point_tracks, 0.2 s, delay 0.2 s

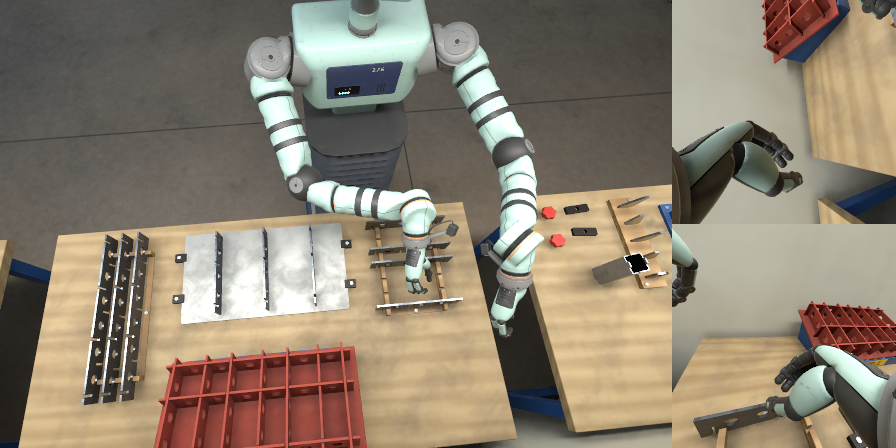R 222 148 921, 48 58 66, -54 79 -30, 17, tips 12 24 105, 17 54 105, 3 54 105. L 379 214 822, 48 58 66, 53 -79 31, 17, tips 13 -25 105, 17 -54 105, 3 -54 105. Base. Camera 1069, 0 -36 -93
0: (407.9, 257.5, 0.842)
1: (428.4, 276.5, 0.927)
2: (421.5, 289.1, 0.916)
3: (0.012, 0.024, 0.105)
4: (0.017, 0.054, 0.105)
5: (0.003, 0.054, 0.105)
10: (496.2, 295.6, 0.743)
11: (510.1, 313.0, 0.827)
12: (503.6, 327.6, 0.816)
13: (0.013, -0.025, 0.105)
14: (0.017, -0.054, 0.105)
15: (0.003, -0.054, 0.105)
base: (0.000, 0.000, 0.000)

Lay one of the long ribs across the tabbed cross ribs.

0: (407.5, 257.4, 0.842)
1: (428.1, 276.5, 0.927)
2: (421.2, 289.0, 0.915)
4: (0.018, 0.054, 0.105)
5: (0.003, 0.053, 0.105)
10: (495.7, 295.4, 0.742)
11: (509.8, 312.9, 0.827)
12: (503.2, 327.4, 0.815)
13: (0.013, -0.025, 0.104)
15: (0.004, -0.053, 0.105)
base: (0.033, -0.071, -0.238)
